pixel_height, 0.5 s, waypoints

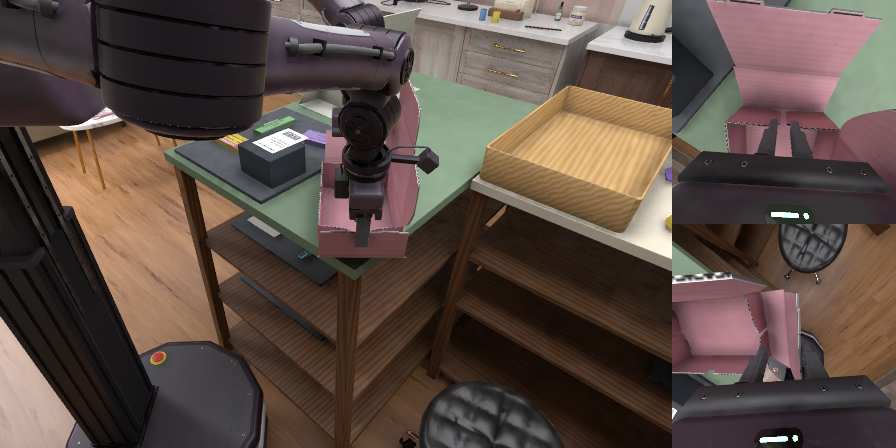R 47 427 544, 0 99 14, 0 14 -99, 46. L 53 468 835, 1 100 0, 100 -1 0, 18. Base. Camera 544, 1 61 79, 100 -1 0

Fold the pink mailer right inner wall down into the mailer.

R365240145545500500500 L355163070500500501502 B500500500
